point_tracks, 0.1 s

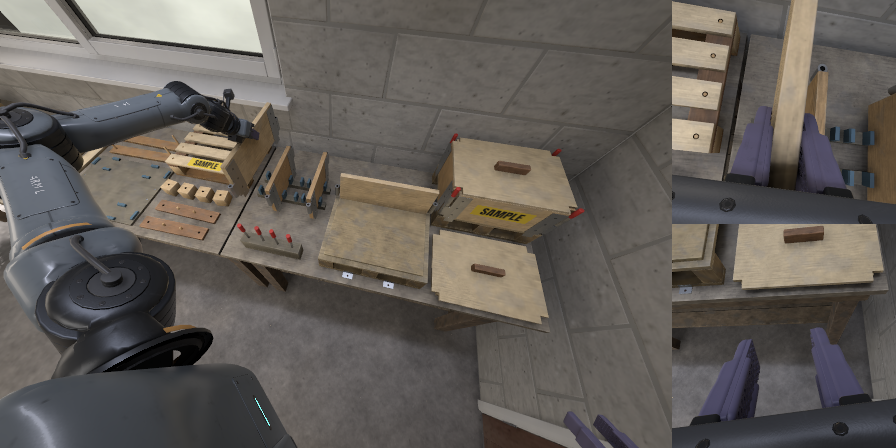R 470 374 416, 6 -26 96, 100 7 -5, 44. L -308 -328 824, 16 -14 98, 96 23 -13, 22. Base. Head 50 60. Camera 865, 0 -50 -87
0: (679.9, 524.5, 0.301)
1: (570.0, 422.1, 0.418)
2: (606.3, 426.2, 0.415)
10: (231.2, 124.3, 0.707)
11: (256.5, 134.8, 0.822)
12: (245.9, 132.7, 0.827)
base: (0.000, 0.000, 0.000)
head: (0.871, 1.048)

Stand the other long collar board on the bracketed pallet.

0: (679.3, 523.5, 0.301)
1: (569.7, 421.6, 0.418)
2: (606.0, 425.6, 0.415)
10: (228.5, 112.7, 0.657)
11: (254.3, 125.1, 0.772)
12: (249.0, 123.9, 0.775)
head: (0.870, 1.048)
